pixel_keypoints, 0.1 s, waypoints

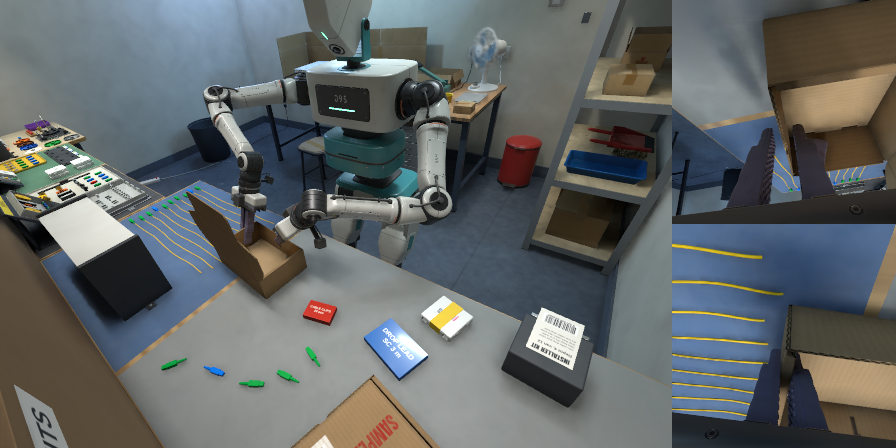R -299 50 1018, -16 92 36, 73 35 -59, 8. L -164 43 943, -43 34 83, -68 49 -55, 22. Base. Camera 660, -11 -79 -60

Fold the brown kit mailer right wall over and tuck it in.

R412470501409519498411522503 L456490464438516468449507469 B500500500
